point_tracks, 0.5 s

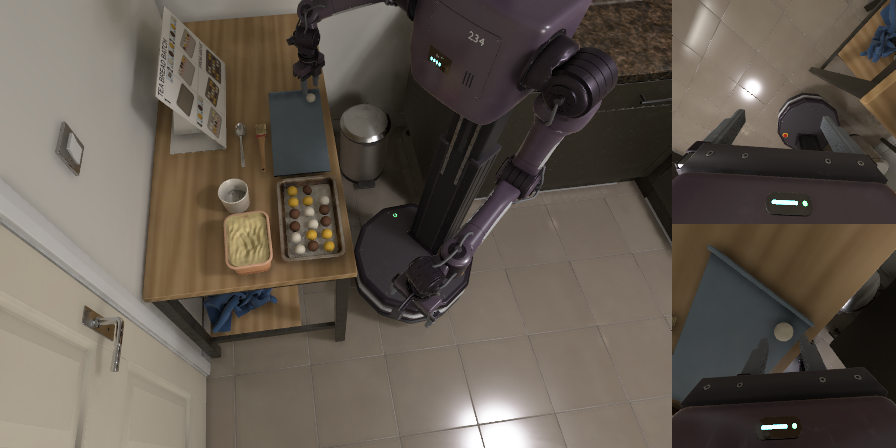R -92 -490 1583, -1 49 87, 67 -65 37, 44. L 195 213 1146, 0 49 87, -68 -64 36, 110. Base. Camera 2014, 1 -49 -87
0: (307.6, 58.5, 1.478)
1: (303.0, 90.7, 1.571)
2: (315.4, 81.1, 1.595)
10: (417.9, 288.6, 1.041)
11: (392.1, 287.8, 1.169)
12: (429.3, 323.4, 1.122)
base: (0.000, 0.000, 0.000)

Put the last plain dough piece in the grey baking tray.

0: (308.3, 70.1, 1.519)
1: (303.9, 100.8, 1.612)
2: (315.9, 91.3, 1.636)
10: (417.7, 288.5, 1.041)
11: (391.9, 287.7, 1.169)
12: (429.1, 323.3, 1.123)
